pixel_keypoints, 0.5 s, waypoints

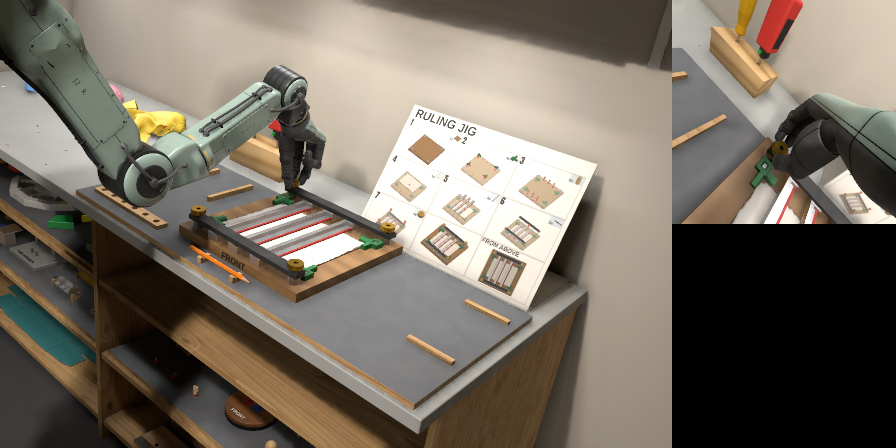R -94 -102 1537, -14 90 41, 43 -32 84, 21, tips 19 36 148, 31 76 150, 8 77 150, -13 49 73. Base. Camera 1406, 12 -90 -42

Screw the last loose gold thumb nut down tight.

R463354500451430508462430493t502511497i499494498m500494498r500502495 B500500500
